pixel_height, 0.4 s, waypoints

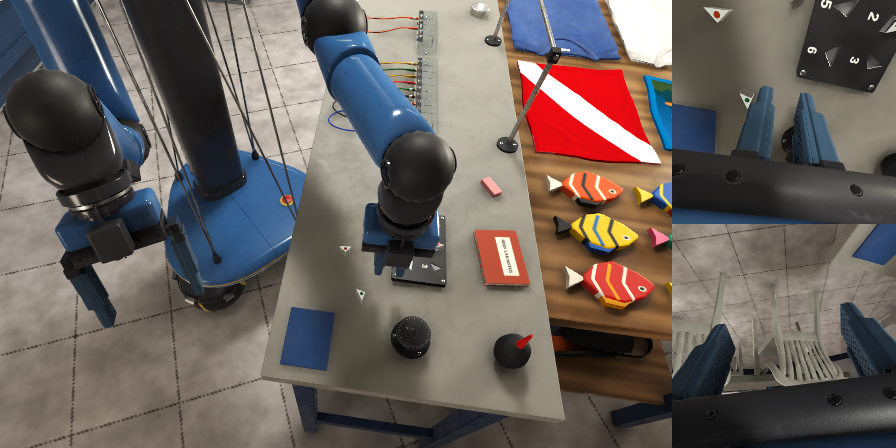R -206 464 201, 23 85 -47, 92 -4 38, 94. L 97 553 297, 0 100 1, 100 0 -9, 21. Camera 623, 2 83 56, 100 -3 0

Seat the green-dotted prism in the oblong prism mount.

R151296159500500500500 L365281063499444500500
